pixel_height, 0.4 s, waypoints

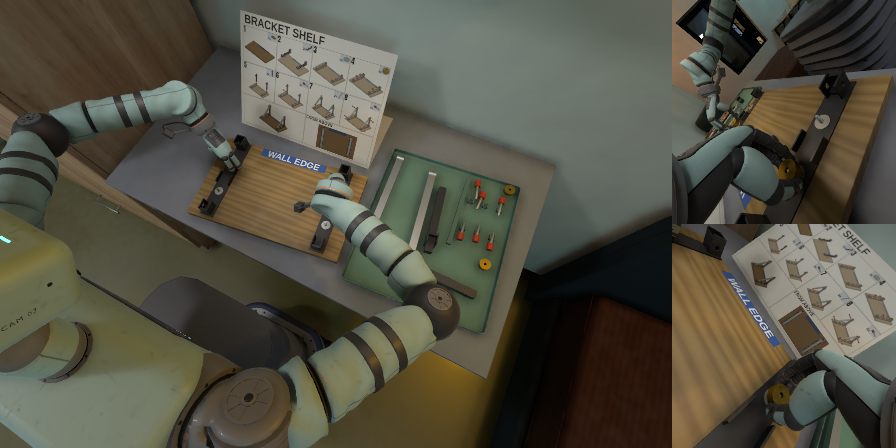R -43 795 402, 0 100 -1, 12 1 99, 19, tips 13 23 104, 20 55 105, 6 56 105. L -340 796 511, 0 100 1, -76 -1 65, 19, tips 13 -24 104, 21 -56 106, 4 -55 105. Base. Camera 833, -5 92 38, 100 5 0

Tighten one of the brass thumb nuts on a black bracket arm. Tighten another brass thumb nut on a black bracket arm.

R335195037500600499485t502518494i499490497m499491497 L229164036499597500485t501482493i498512497m500509497 B500500500
